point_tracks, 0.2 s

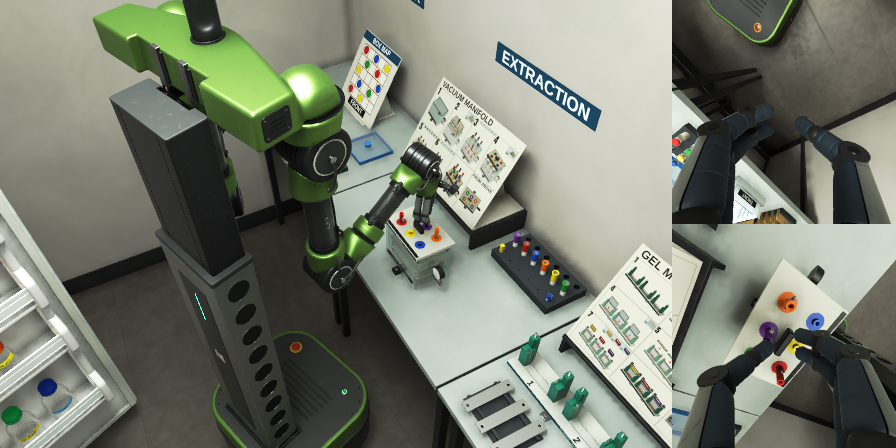R 251 -26 1604, 5 76 64, -43 60 -68, 22, tips 0 -20 145, 12 19 146, -12 19 147. L -407 -200 1939, 20 72 67, -94 -5 34, 22, tips 0 20 146, 12 -19 146, -12 -18 146. Base. Camera 2148, -7 -70 -71
0: (427.2, 178.7, 1.527)
1: (427.4, 209.3, 1.618)
2: (422.5, 218.2, 1.589)
3: (0.000, -0.020, 0.145)
4: (0.012, 0.019, 0.146)
5: (-0.012, 0.019, 0.147)
10: (201.8, 134.6, 1.858)
11: (209.1, 163.6, 1.946)
12: (219.9, 163.8, 1.931)
13: (0.000, 0.020, 0.146)
14: (0.012, -0.019, 0.146)
15: (-0.012, -0.018, 0.146)
base: (0.000, 0.000, 0.000)

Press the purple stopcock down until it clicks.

0: (427.7, 179.8, 1.525)
1: (427.2, 209.9, 1.618)
2: (422.1, 218.9, 1.589)
4: (0.012, 0.020, 0.147)
5: (-0.012, 0.020, 0.147)
10: (201.8, 134.6, 1.859)
11: (209.1, 163.6, 1.946)
12: (219.9, 163.8, 1.932)
15: (-0.012, -0.019, 0.146)
